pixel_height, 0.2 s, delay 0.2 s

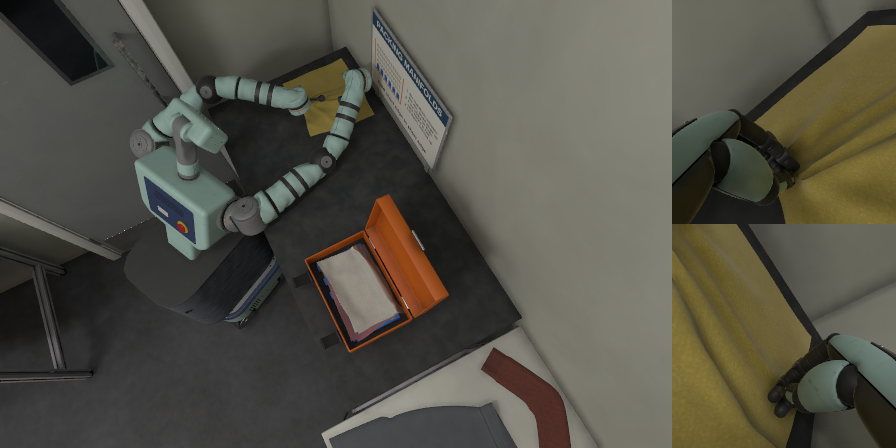R -33 1309 1002, 14 98 12, -40 -6 92, 0, tips 10 52 99, 15 40 101, 4 34 101. L -209 1307 944, 15 98 12, 40 5 -92, 0, tips 8 -40 101, 17 -46 104, 3 -53 103. Base. Camera 1319, -7 94 33, 100 7 0

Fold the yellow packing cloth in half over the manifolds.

R351086013t506513492i501490495m500499500 L304102009500500500500t508481490i500516492m501506498 B500500500
